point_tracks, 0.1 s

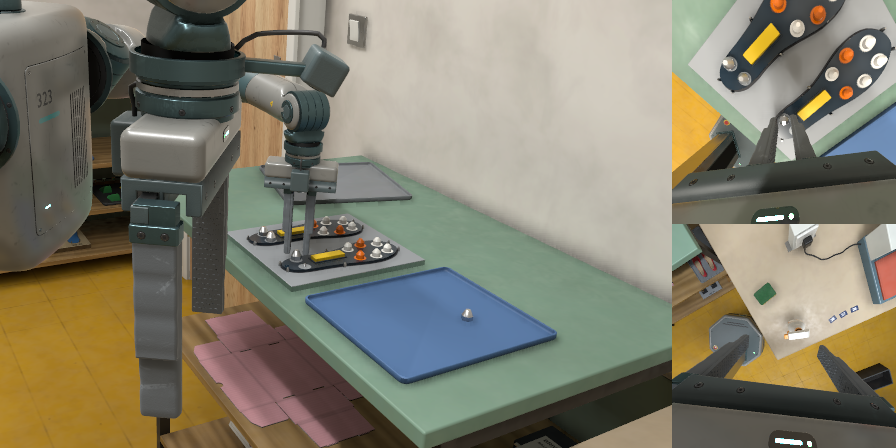R -104 82 535, -7 93 36, -5 35 -93, 128. L -73 42 1424, -8 93 35, 100 9 -1, 23. Base. Camera 595, 7 -93 -36
0: (186.9, 177.1, 0.492)
1: (208.4, 293.4, 0.604)
2: (158.3, 399.8, 0.466)
10: (299.9, 184.7, 1.381)
11: (307.4, 246.6, 1.424)
12: (284.4, 244.6, 1.424)
base: (0.000, 0.000, 0.000)

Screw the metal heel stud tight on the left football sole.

10: (299.9, 184.5, 1.381)
11: (305.8, 243.8, 1.435)
12: (286.1, 247.3, 1.411)
